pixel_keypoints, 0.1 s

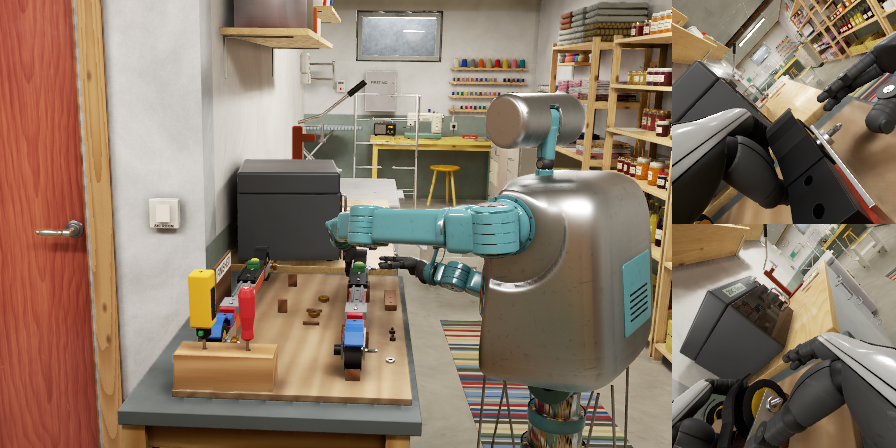R 135 114 2018, -100 -3 6, 6 -7 100, 96, tips 15 -11 123, 24 105 125, 6 105 126. L 36 123 2025, 0 85 53, -6 53 -85, 21, tips 15 -23 124, 16 -73 126, 6 -43 74. Base. Camera 1495, 1 -98 -21

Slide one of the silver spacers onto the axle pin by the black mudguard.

R588552500546556503546548495t500512501i500486501m500489500 L511505498510565497511551500t501502500i500500500m500500501 B500500500
